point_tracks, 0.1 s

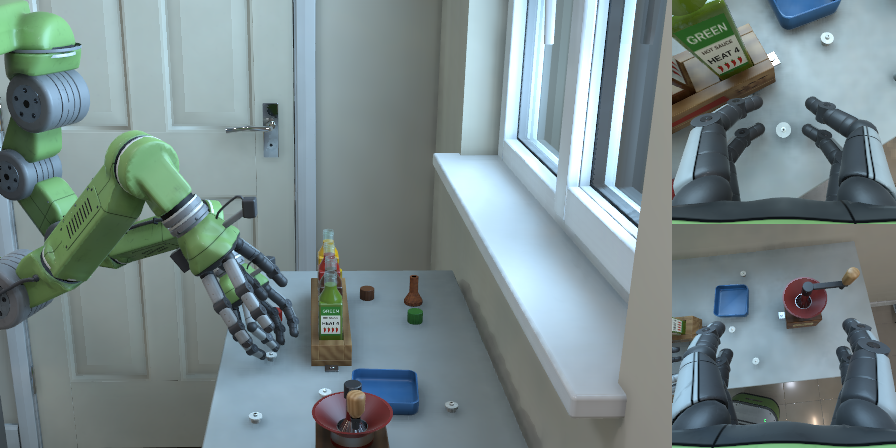R -100 114 1152, 61 76 22, -6 32 -95, 126, tips 18 -74 147, 18 74 147, -18 74 147, -18 -74 147. L -106 209 1493, 53 85 -2, -47 28 -84, 46, tips 18 31 146, 18 -32 146, -18 -31 146, -18 31 146. Base. Camera 719, 1 -95 -32
0: (205.6, 239.8, 1.125)
1: (268.9, 285.2, 1.221)
2: (254.0, 329.4, 1.083)
3: (0.018, -0.074, 0.147)
4: (0.018, 0.074, 0.147)
5: (-0.018, 0.074, 0.147)
6: (-0.018, -0.074, 0.147)
10: (239.5, 283.1, 1.496)
11: (265.2, 347.6, 1.466)
12: (285.1, 332.9, 1.521)
13: (0.018, 0.031, 0.146)
14: (0.018, -0.032, 0.146)
15: (-0.018, -0.031, 0.146)
16: (-0.018, 0.031, 0.146)
base: (0.000, 0.000, 0.000)

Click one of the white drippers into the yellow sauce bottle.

0: (205.8, 239.7, 1.126)
1: (269.0, 285.1, 1.221)
2: (254.1, 329.3, 1.083)
10: (239.6, 290.7, 1.501)
11: (265.2, 355.3, 1.470)
12: (285.1, 340.2, 1.526)
14: (0.018, -0.031, 0.146)
